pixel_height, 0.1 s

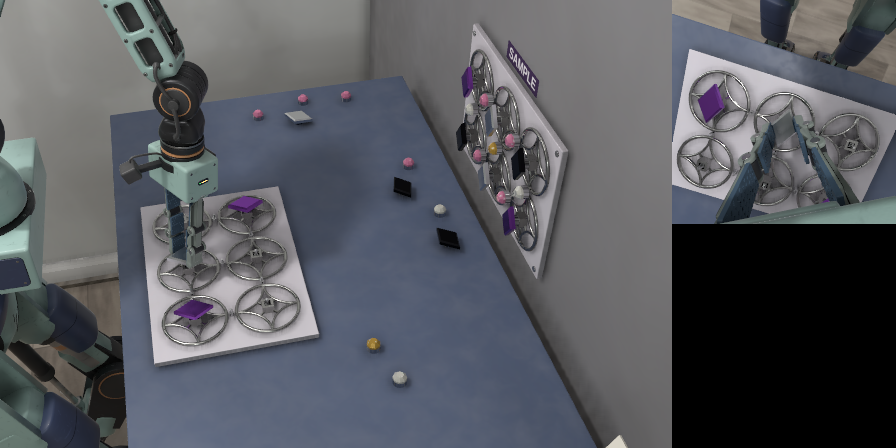R -252 946 992, -9 99 -9, -71 0 70, 31. Base. Camera 1010, -1 67 74, 100 1 0

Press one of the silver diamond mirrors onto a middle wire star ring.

R185248061500500500491 B500500500
